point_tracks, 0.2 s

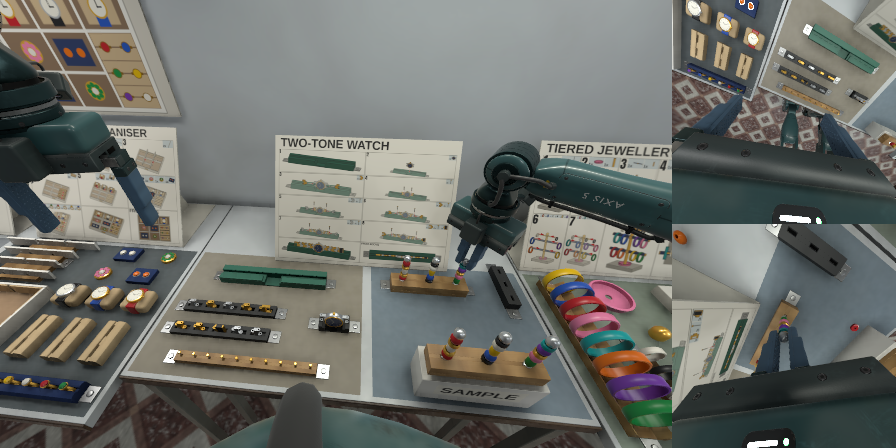R 263 73 526, 0 77 64, 59 52 -62, 13. L -300 -8 328, 0 76 65, 99 -7 9, 110. Base. Camera 493, 0 -77 -64
0: (488.1, 211.9, 0.449)
1: (458.3, 254.2, 0.537)
2: (473.2, 264.2, 0.516)
10: (23.4, 119.2, 0.250)
11: (151.3, 213.1, 0.334)
12: (40.1, 220.1, 0.322)
base: (0.000, 0.000, 0.000)

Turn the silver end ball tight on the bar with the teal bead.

0: (488.1, 211.9, 0.449)
1: (462.9, 255.5, 0.534)
2: (468.4, 262.8, 0.519)
10: (23.1, 119.2, 0.250)
11: (151.1, 213.1, 0.334)
12: (39.9, 220.1, 0.322)
